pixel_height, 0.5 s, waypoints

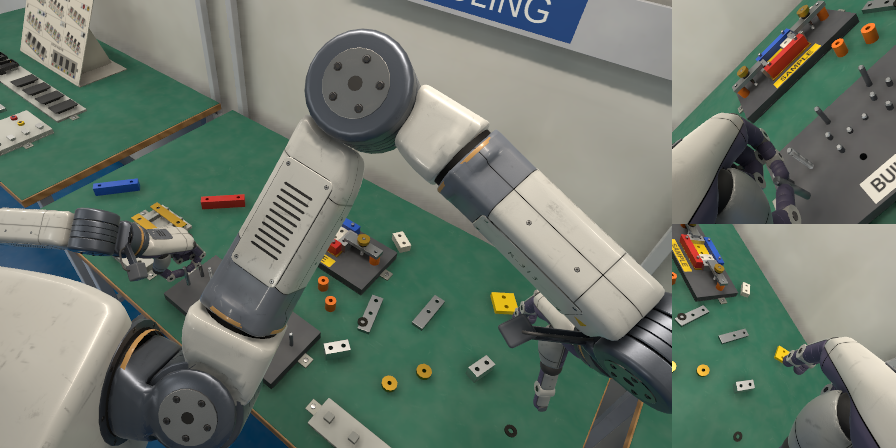R 268 508 291, 0 100 0, 13 0 99, 96, tips 15 -12 123, 23 106 124, 6 106 125, -10 40 66, -21 39 60. L -275 742 596, 7 100 6, -75 9 -66, 0, tips 17 -36 106, 19 -54 108, 7 -44 63, -10 -43 55, -22 -42 51. Base. Camera 832, 3 70 71, 100 -4 0

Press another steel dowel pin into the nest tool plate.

R532354325500500500500t500500500i500500500m500500500r500500501l500500500 L230305075499500501500t501496498i501504498m500500500r500500500l501500500 B500500500
